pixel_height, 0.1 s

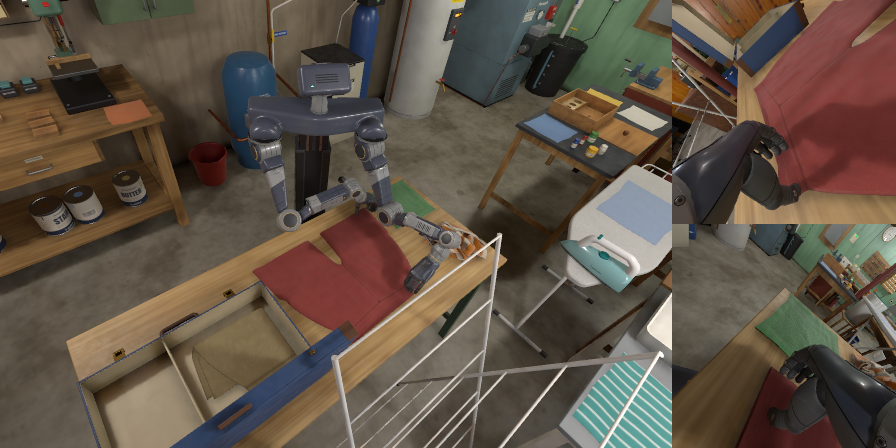R 235 1203 1215, 0 100 0, 78 0 62, 52, tips 15 14 124, 21 80 126, 4 80 125, -12 81 122, -27 83 109. L 421 1202 816, 0 100 0, 79 0 62, 52, tips 15 -13 124, 21 -80 126, 4 -80 125, -12 -81 122, -27 -83 109. Base. Camera 1235, 6 73 68, 100 -9 0

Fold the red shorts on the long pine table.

R362211023500500500500t500500500i500500500m500500500r500500500 L412283023500500500501t500500500i500500500m500500500r500500500 B500500500
